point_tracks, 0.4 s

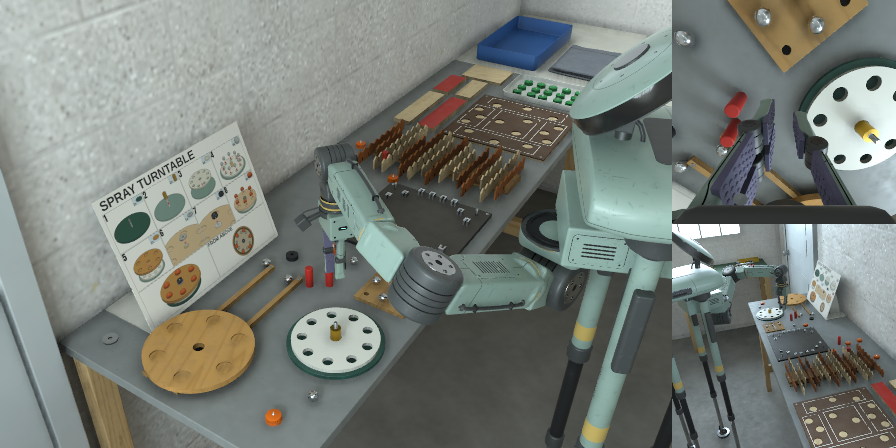R 3 91 1465, 2 86 52, 31 49 -82, 18. Base. Camera 992, -1 -83 -56
0: (335.3, 217.3, 1.403)
1: (333.8, 261.5, 1.481)
2: (339.4, 271.2, 1.450)
base: (0.000, 0.000, 0.000)

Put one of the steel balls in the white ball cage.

0: (344.9, 199.8, 1.457)
1: (339.5, 241.7, 1.539)
2: (352.0, 252.0, 1.506)
